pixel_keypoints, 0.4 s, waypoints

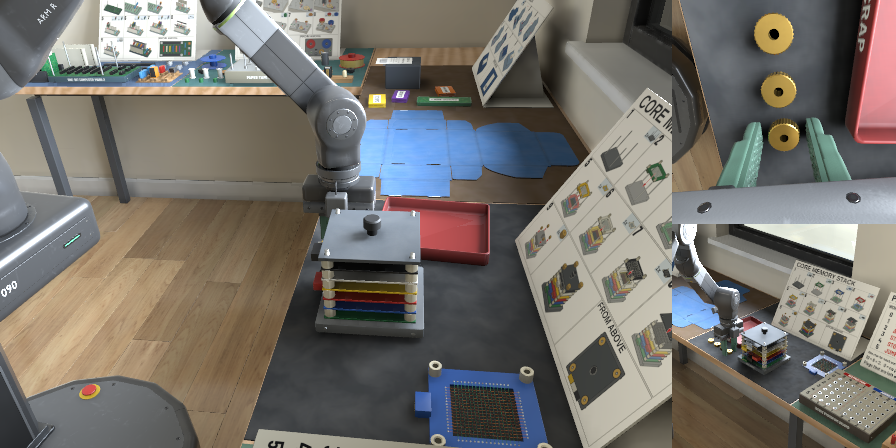R 9 36 899, 4 87 50, 99 4 -14, 35. Base. Camera 1241, -4 -86 -50

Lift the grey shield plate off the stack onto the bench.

R502423489486520491522522490 B499500500
